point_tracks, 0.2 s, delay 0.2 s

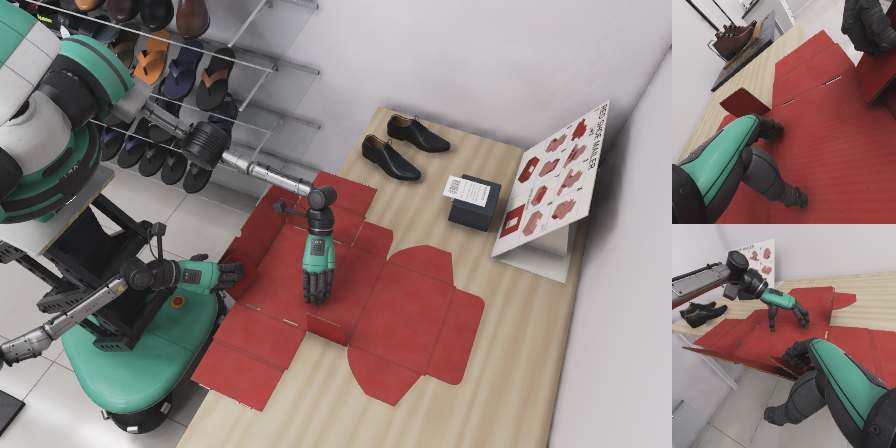R -280 94 1307, 22 -13 97, 95 26 -18, 76, tips 15 1 124, 21 93 125, 4 92 125, -12 93 122, -27 91 109. L -58 139 1346, 0 63 78, 10 -77 62, 96, tips 15 10 123, 21 -106 124, 4 -107 125, -13 -107 121, -28 -103 103. Base. Camera 1952, 1 -60 -80
0: (197.2, 272.0, 1.191)
1: (202.6, 255.8, 1.316)
2: (238.4, 266.8, 1.298)
3: (0.015, 0.001, 0.124)
4: (0.021, 0.093, 0.125)
5: (0.004, 0.092, 0.125)
6: (-0.012, 0.093, 0.122)
7: (-0.027, 0.091, 0.109)
10: (310.4, 250.3, 1.253)
11: (315.1, 259.5, 1.383)
12: (309.0, 298.1, 1.310)
13: (0.015, 0.010, 0.123)
14: (0.021, -0.106, 0.124)
15: (0.004, -0.107, 0.125)
16: (-0.013, -0.107, 0.121)
17: (-0.028, -0.103, 0.103)
base: (0.000, 0.000, 0.000)

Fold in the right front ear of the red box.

0: (202.8, 294.2, 1.159)
1: (211.9, 269.2, 1.280)
2: (247.3, 283.0, 1.259)
5: (0.004, 0.091, 0.125)
6: (-0.013, 0.093, 0.122)
7: (-0.027, 0.095, 0.107)
10: (310.1, 254.7, 1.266)
11: (314.0, 262.0, 1.396)
12: (308.1, 301.0, 1.327)
13: (0.018, 0.008, 0.124)
15: (0.003, -0.104, 0.127)
16: (-0.013, -0.107, 0.122)
17: (-0.028, -0.105, 0.103)
